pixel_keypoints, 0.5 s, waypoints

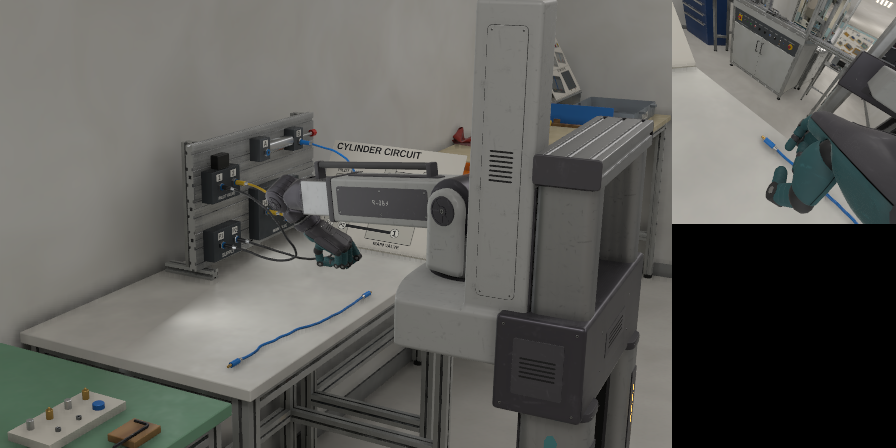R 5 107 2354, 6 87 50, 96 9 -27, 10, tips 17 27 104, 18 69 105, 6 36 87, -9 31 79, -18 32 70. Base. Camera 809, 0 -96 -27

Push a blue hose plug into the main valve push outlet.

R509525504508588505522592501t500500500i500500500m500500500r500500499l500500501 B500500500
